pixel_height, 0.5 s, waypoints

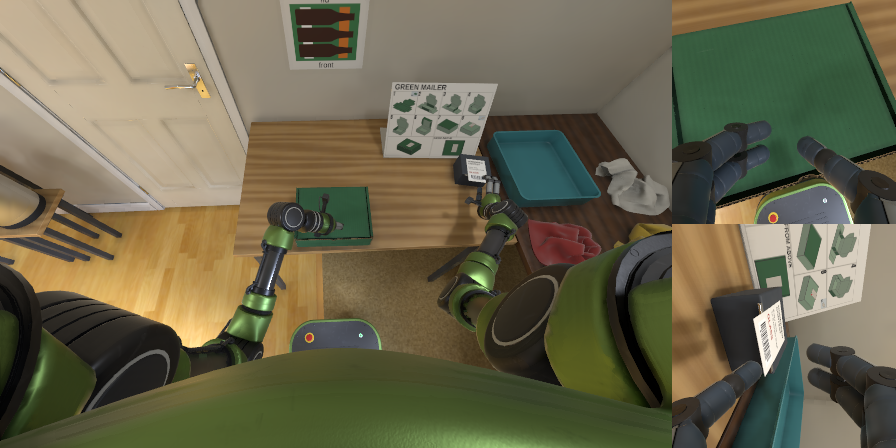R 575 769 557, 22 22 95, 5 -97 22, 38, tips 0 -28 145, 12 27 146, -12 27 147. L -15 747 385, 16 86 48, 95 0 -31, 22, tips 0 20 145, 12 -19 146, -12 -19 146. Base. Camera 883, 1 89 45, 100 -2 0

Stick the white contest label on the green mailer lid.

R476180074514492497484t500511498i500492499m500491499 L327220136500500500499t500499500i500499500m500499500 B499500500
